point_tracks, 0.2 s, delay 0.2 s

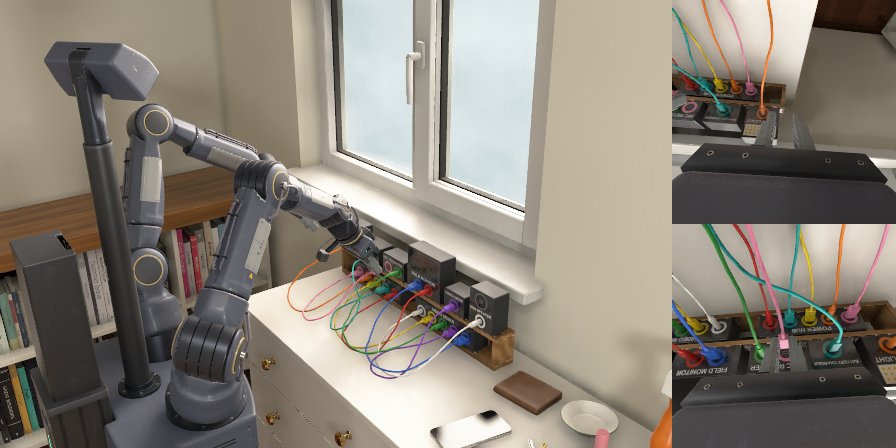R 100 113 1814, 49 65 59, -54 -30 79, 13. L -71 3 1936, 49 64 59, -54 -30 78, 24. Base. Camera 927, -4 -92 -39
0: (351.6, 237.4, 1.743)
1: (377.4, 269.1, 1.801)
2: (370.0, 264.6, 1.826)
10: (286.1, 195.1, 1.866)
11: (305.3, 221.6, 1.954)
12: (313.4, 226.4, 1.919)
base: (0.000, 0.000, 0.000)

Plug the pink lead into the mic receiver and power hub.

0: (351.9, 237.6, 1.744)
1: (376.2, 268.3, 1.807)
2: (371.7, 265.5, 1.822)
10: (280.7, 191.2, 1.874)
11: (300.0, 217.8, 1.962)
12: (308.0, 222.6, 1.927)
